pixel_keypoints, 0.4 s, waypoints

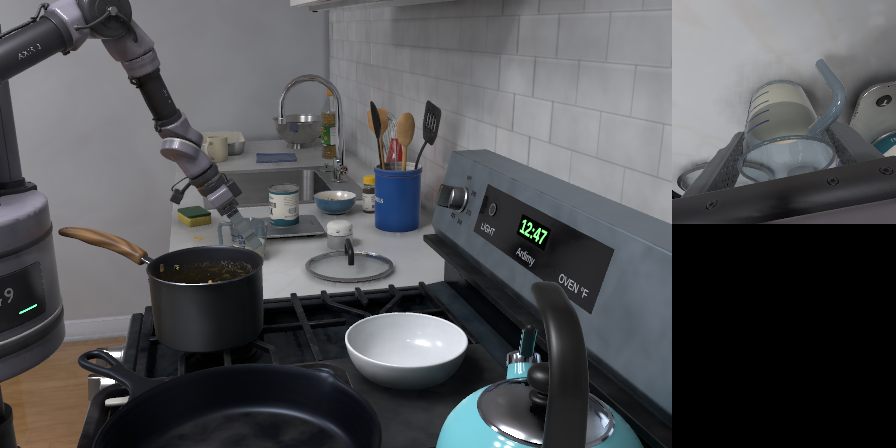R -196 30 1547, 51 76 40, -32 -26 91, 86. Camera 1424, -1 -96 -28

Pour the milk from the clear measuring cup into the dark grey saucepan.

R383444495418514498410498492
